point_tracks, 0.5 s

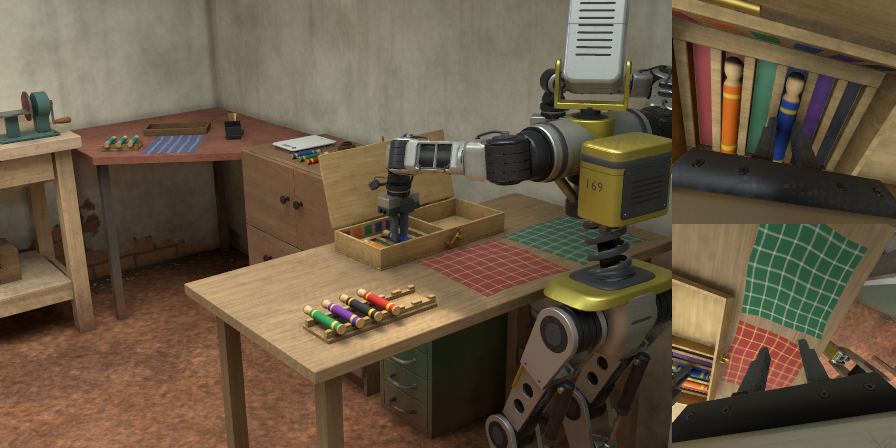R 568 -167 2268, 4 95 32, 94 8 -34, 40. L 174 32 2363, 4 95 32, 81 -22 55, 20. Base. Camera 833, -4 -95 -32
0: (552.1, 114.8, 2.229)
1: (538.6, 159.1, 2.278)
2: (561.9, 160.3, 2.258)
10: (397.7, 193.0, 2.325)
11: (403.9, 233.2, 2.374)
12: (392.7, 236.4, 2.352)
base: (0.000, 0.000, 0.000)

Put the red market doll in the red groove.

0: (552.2, 114.8, 2.229)
1: (538.7, 159.1, 2.278)
2: (562.0, 160.3, 2.258)
10: (397.7, 195.4, 2.327)
11: (406.0, 234.9, 2.380)
12: (390.7, 239.4, 2.350)
